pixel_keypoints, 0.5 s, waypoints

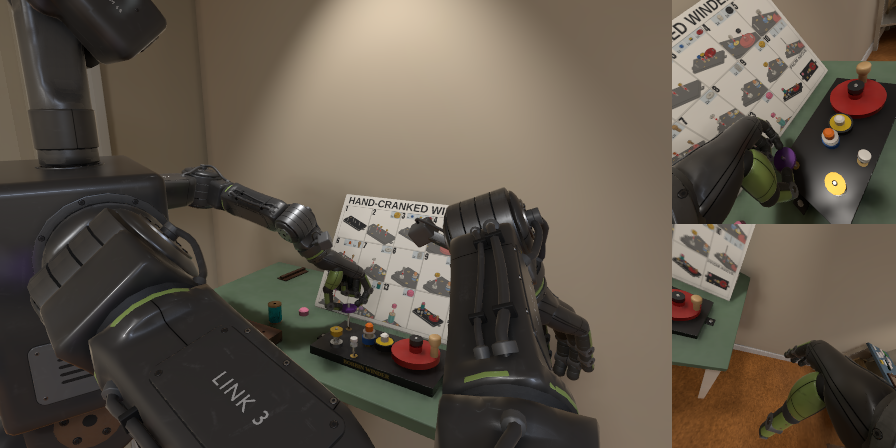R 217 179 498, 0 97 24, 84 -13 52, 96, tips 15 -12 123, 21 106 124, 4 106 125, -13 107 122, -28 104 102. L 27 184 914, 5 99 10, -90 9 -43, 17, tips 17 -24 107, 17 -68 108, 6 -45 64, -10 -43 57, -22 -42 52. Base. Camera 1264, -1 -97 -24

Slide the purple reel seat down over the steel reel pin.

R694583500t500500500i500500500r500500500l500500500 L509552504507636508516633500t500498498i501504498m500500500r500500500l500500500 B500500500
